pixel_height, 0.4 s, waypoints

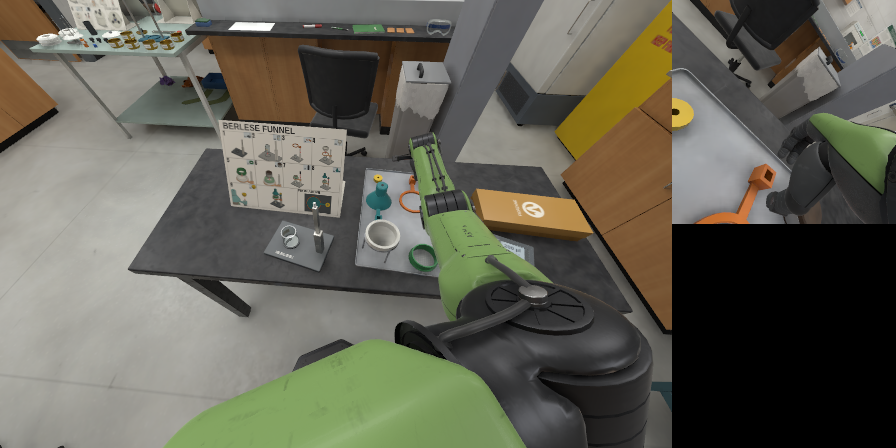R 314 611 663, 27 96 -5, 16 0 99, 46, tips 15 17 124, 24 78 125, 7 78 126, -10 40 67. Base. Camera 675, 0 83 56, 100 0 0

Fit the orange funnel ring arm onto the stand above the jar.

R412177029501496503499t500500500i500500500m500500500r500500500 B500500500
